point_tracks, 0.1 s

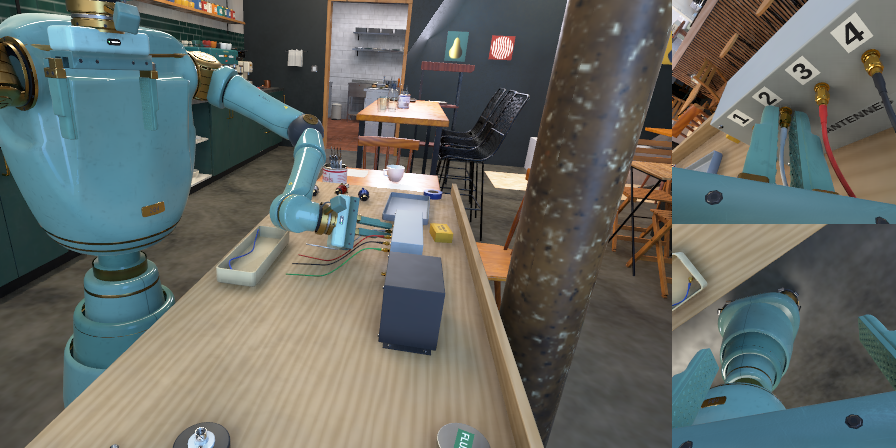R -309 -137 587, -5 94 35, -50 28 -82, 110. L 108 14 932, 96 18 23, -14 97 -18, 11. Base. Camera 1255, 5 -94 -35
0: (99.8, 29.3, 0.546)
1: (152.0, 120.5, 0.641)
2: (64.0, 128.6, 0.534)
10: (331.6, 219.7, 0.904)
11: (383.1, 236.4, 0.929)
12: (384.8, 222.8, 0.934)
base: (0.000, 0.000, 0.000)

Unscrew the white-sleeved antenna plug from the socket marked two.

0: (99.8, 29.2, 0.546)
1: (152.0, 120.3, 0.641)
2: (64.1, 128.5, 0.534)
10: (331.4, 220.2, 0.905)
11: (383.1, 235.8, 0.930)
12: (384.6, 223.5, 0.934)
